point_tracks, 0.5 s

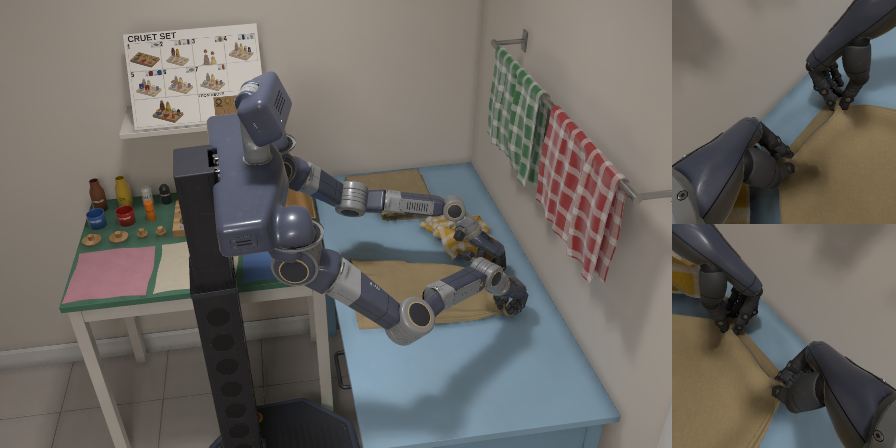R 475 229 1950, 1 73 68, 87 -35 35, 0, tips 18 37 124, 22 52 126, 3 51 126, -12 47 121, -27 49 110. L 460 154 2062, 5 90 44, -96 -7 26, 2, tips 15 -37 124, 22 -53 127, 4 -56 125, -13 -47 122, -28 -49 109. Base. Camera 2117, -4 -82 -57
0: (510.0, 275.1, 1.868)
1: (500.4, 305.3, 1.947)
2: (505.9, 302.5, 1.954)
3: (0.018, 0.037, 0.124)
4: (0.022, 0.052, 0.126)
5: (0.003, 0.051, 0.126)
6: (-0.012, 0.047, 0.121)
7: (-0.027, 0.049, 0.110)
10: (490.7, 238.8, 2.009)
11: (485.0, 274.1, 2.064)
12: (492.6, 274.8, 2.059)
13: (0.015, -0.037, 0.124)
14: (0.022, -0.053, 0.127)
15: (0.004, -0.056, 0.125)
16: (-0.013, -0.047, 0.122)
17: (-0.028, -0.049, 0.109)
base: (0.000, 0.000, 0.000)

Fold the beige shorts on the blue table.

0: (509.5, 272.6, 1.861)
1: (499.7, 303.2, 1.939)
2: (505.3, 300.5, 1.946)
3: (0.020, 0.075, 0.105)
4: (0.018, 0.026, 0.113)
5: (0.005, 0.038, 0.119)
10: (489.8, 235.3, 2.005)
11: (484.1, 270.7, 2.060)
12: (491.0, 271.4, 2.055)
13: (0.020, -0.074, 0.104)
14: (0.018, -0.027, 0.114)
15: (0.004, -0.046, 0.120)
